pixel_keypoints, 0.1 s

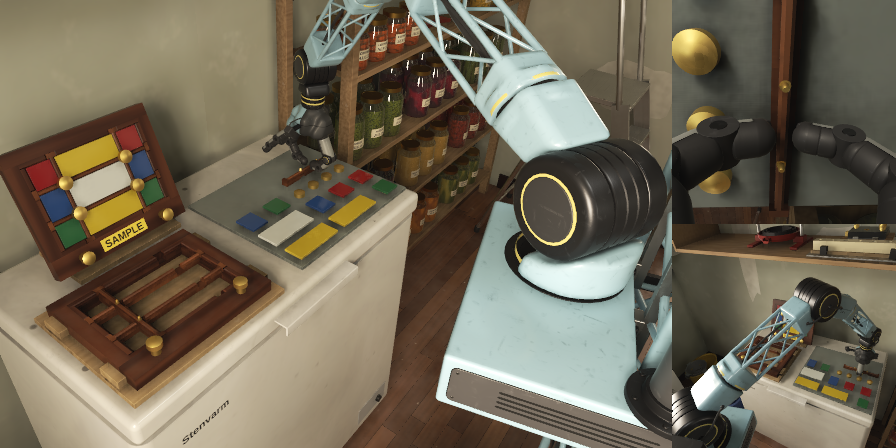R -73 -157 1530, -8 79 61, -79 -42 44, 11, tips 0 -18 158, 30 124 157, 0 16 160, -30 124 157. Base. Camera 1649, 4 -81 -58

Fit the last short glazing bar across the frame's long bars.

R474353501477416500466408502t500500500i500500501m500501500r500500500 B500500500
